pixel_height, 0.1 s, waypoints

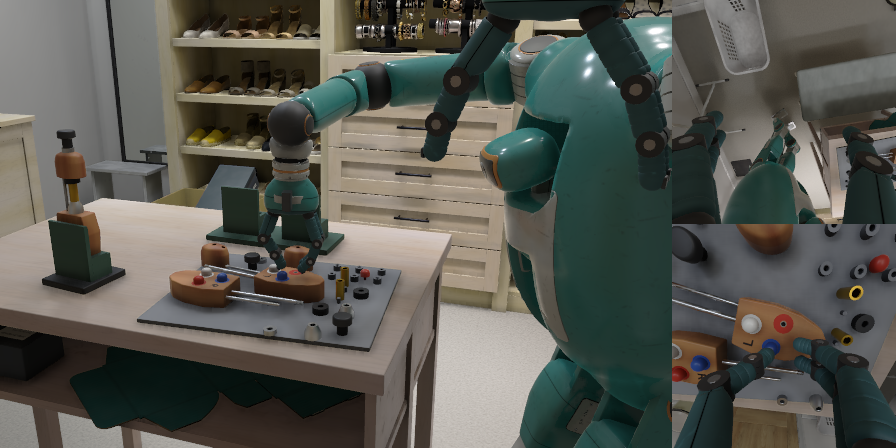R -74 391 1002, -1 100 0, 99 1 -12, 20, tips 0 -19 146, 12 18 146, -12 19 147. L 138 85 426, 1 100 0, -85 1 52, 126, tips 0 75 145, 12 -74 147, -12 -74 147. Base. Camera 466, 0 31 95, 100 0 0

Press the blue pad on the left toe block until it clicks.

R291264067501501500499t500501499i500500500m500500500 L536149381500501500500 B500501500
